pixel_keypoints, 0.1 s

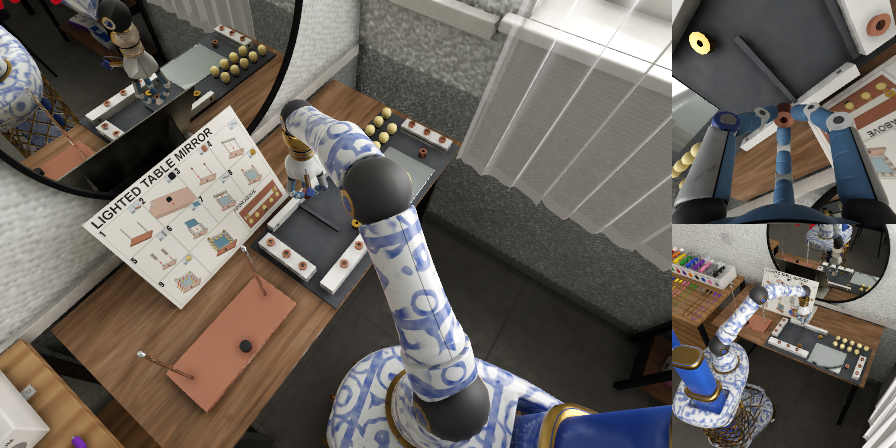R -77 -88 975, 0 50 86, -95 -27 15, 18, tips 0 -17 146, 15 9 146, -15 8 146. Base. Camera 905, 0 -51 -86

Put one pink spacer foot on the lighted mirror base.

R441406448453454455444451452t500508497i490494495m510494494 B500500500
